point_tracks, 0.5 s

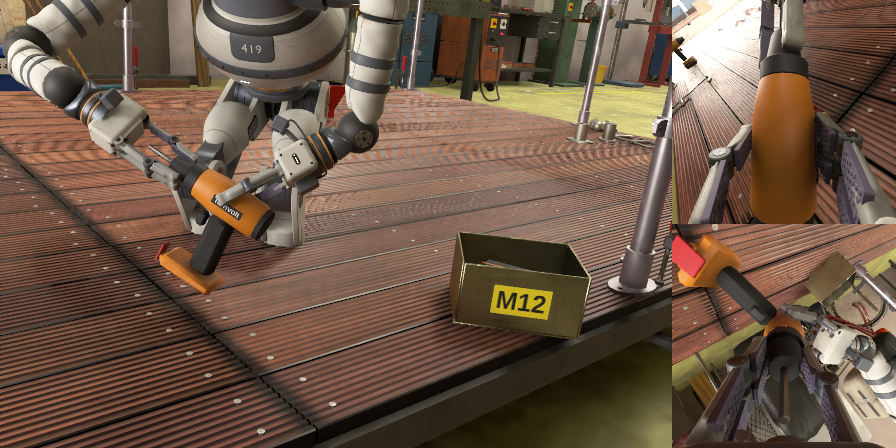R -254 -93 1053, 82 56 -7, 53 -73 43, 36. L -167 -39 1047, -88 48 -4, 1 10 100, 60. Camera 502, 9 -95 -31
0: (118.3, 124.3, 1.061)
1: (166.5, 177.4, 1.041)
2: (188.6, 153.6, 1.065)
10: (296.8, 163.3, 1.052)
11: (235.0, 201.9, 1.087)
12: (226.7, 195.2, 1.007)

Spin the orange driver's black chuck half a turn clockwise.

0: (118.2, 124.5, 1.062)
1: (175.3, 165.6, 1.044)
2: (179.6, 166.2, 1.064)
10: (297.3, 162.1, 1.052)
11: (234.4, 199.7, 1.081)
12: (227.6, 193.7, 1.010)
